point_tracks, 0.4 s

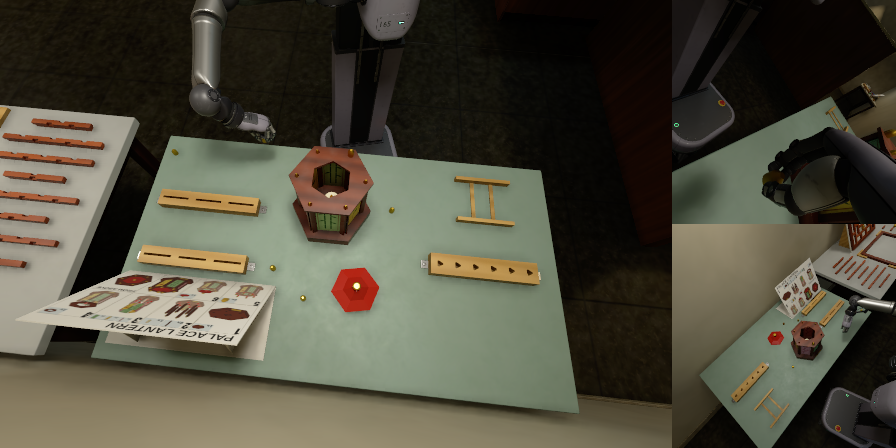R -211 -251 885, 0 36 93, 99 -15 6, 8, tips 13 30 104, 20 50 105, 5 50 105, -9 35 48. Base. Camera 865, 1 -36 -93
0: (252.1, 107.2, 0.773)
1: (257.7, 137.3, 0.884)
2: (267.2, 136.1, 0.885)
3: (0.013, 0.030, 0.104)
4: (0.020, 0.050, 0.105)
5: (0.005, 0.050, 0.105)
6: (-0.009, 0.035, 0.048)
base: (0.000, 0.000, 0.000)

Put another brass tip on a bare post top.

0: (273.4, 100.3, 0.688)
1: (278.8, 133.4, 0.800)
2: (286.3, 134.2, 0.799)
3: (0.014, 0.043, 0.100)
4: (0.018, 0.042, 0.102)
5: (0.005, 0.044, 0.102)
6: (-0.009, 0.035, 0.047)
